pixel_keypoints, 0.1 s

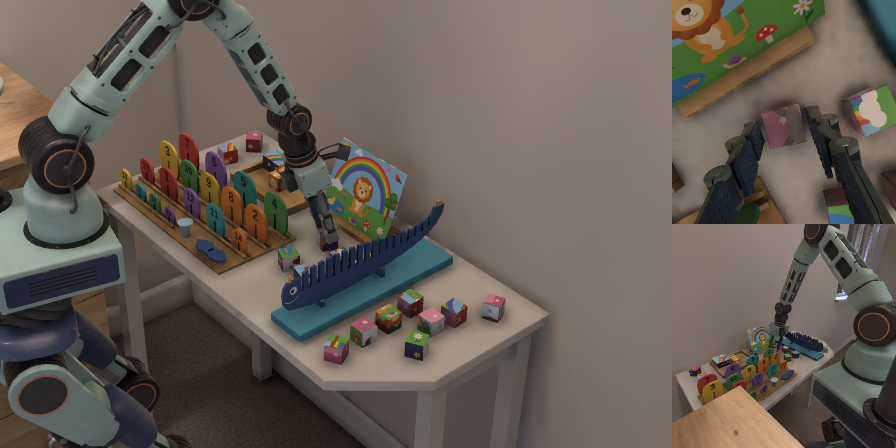R -22 5 2273, 24 73 64, 42 51 -75, 44. Base. Camera 1312, 1 -83 -55

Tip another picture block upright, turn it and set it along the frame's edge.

R473429498482482499495508496
